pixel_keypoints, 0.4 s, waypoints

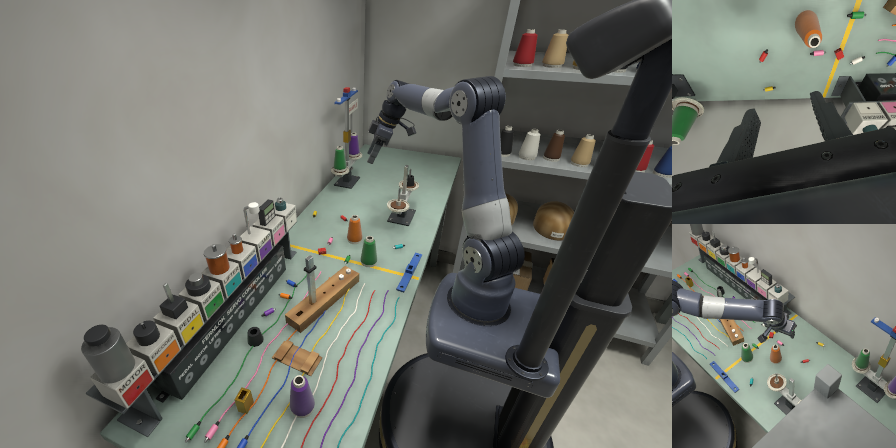R 121 -234 1246, -35 74 58, -8 59 -81, 58. Base. Camera 830, -2 -82 -57

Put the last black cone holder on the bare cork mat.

R517380431506420437506438434
